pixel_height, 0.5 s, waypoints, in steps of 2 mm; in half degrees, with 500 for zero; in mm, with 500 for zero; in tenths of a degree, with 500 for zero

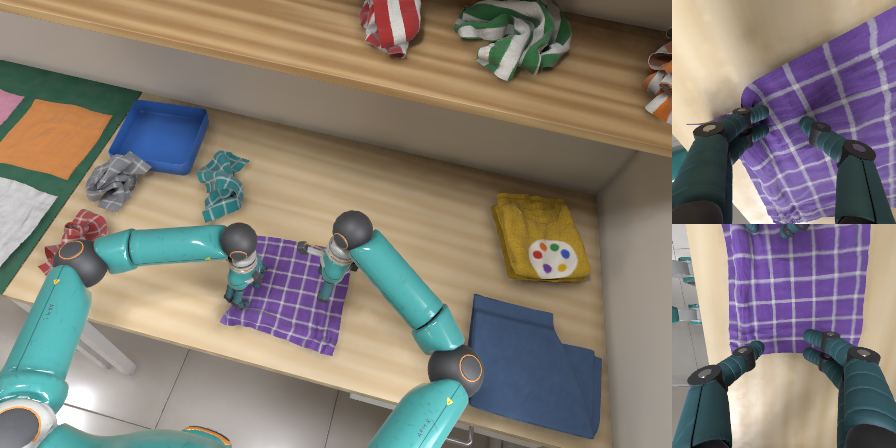R 29 941 440, -18 98 2, 19 2 98, 43, tips 0 -31 146, 12 29 147, -12 29 147. L -147 1041 459, -2 100 -2, 59 2 81, 34, tips 0 26 146, 12 -25 147, -12 -25 147. Base. Camera 1842, 5 84 53, 100 -6 0

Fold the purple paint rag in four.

R324282451501500500501t500500500i500499500m500499500 L246293399500500500515t500508500i500492500m500492500 B500500500
